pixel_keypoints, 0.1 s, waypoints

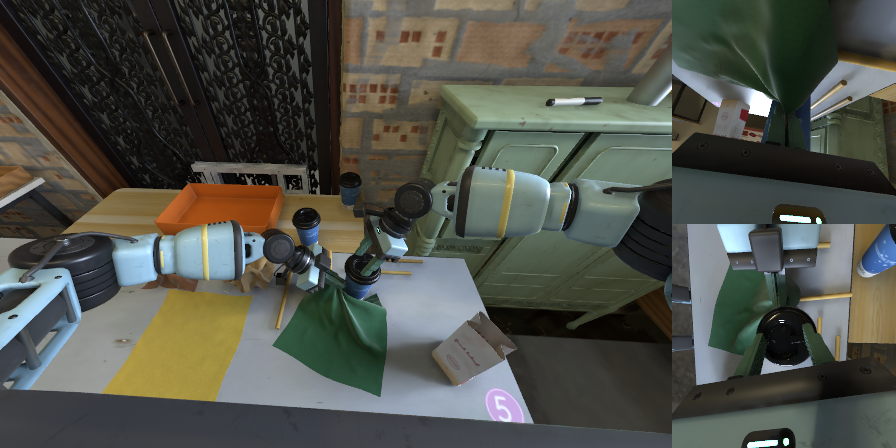R 68 92 557, -42 69 59, -16 -70 70, 52. L 10 159 604, 70 53 48, 6 -71 70, 2. Base. Head 3 45. Camera 628, 0 -71 -71

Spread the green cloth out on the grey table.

R553509508529573514523541504 L467563520501587513501594522 B500500500 E502500
